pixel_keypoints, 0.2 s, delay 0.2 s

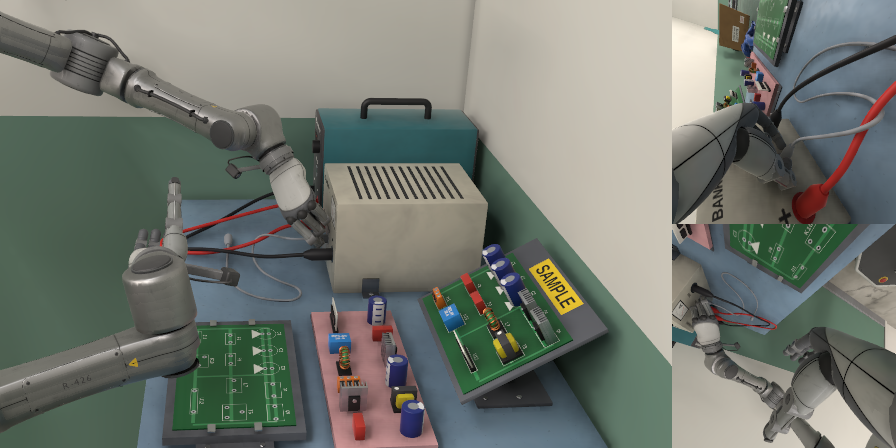R -236 -14 1242, -2 -79 62, -35 58 73, 104, tips 9 -10 133, 25 112 135, 7 113 135, -11 113 131. L -27 24 1582, 56 65 52, -16 -53 83, 5, tips 17 -37 122, 19 -68 123, 7 -49 68, -11 -47 60. Base. Camera 723, 4 -91 -40

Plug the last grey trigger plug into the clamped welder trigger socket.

R326588500i500500500r500500500 L433434490469489497473505493t499506500i499496500m500501506r500501506
